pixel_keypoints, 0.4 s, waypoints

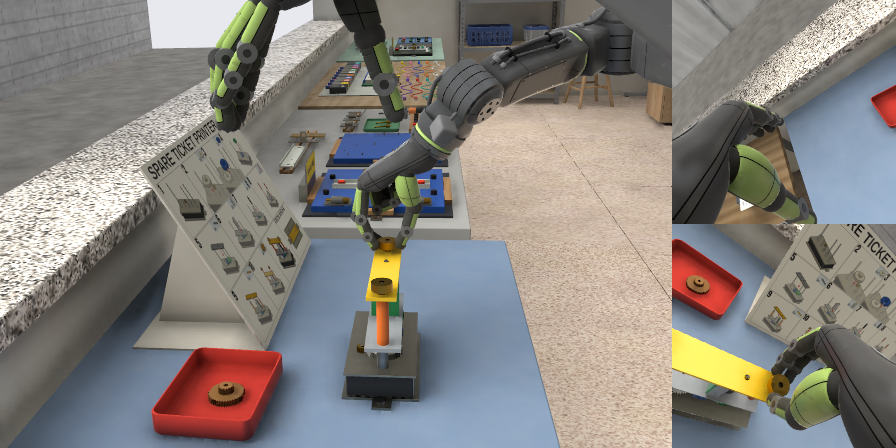R 69 20 1027, 4 95 32, -96 -5 26, 17, tips 15 30 124, 24 62 125, 6 61 125, -10 42 56, -22 41 51. L -16 -85 557, 3 94 33, 100 -1 -6, 96, tips 15 12 123, 21 -106 124, 4 -106 125, -13 -107 122, -28 -104 102. Base. Camera 513, -3 -94 -33

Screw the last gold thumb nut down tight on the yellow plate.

R550391499554524495546517504t501516495i498491497m500490496r500500501l500500500 L470103500556323500399329500 B500500500
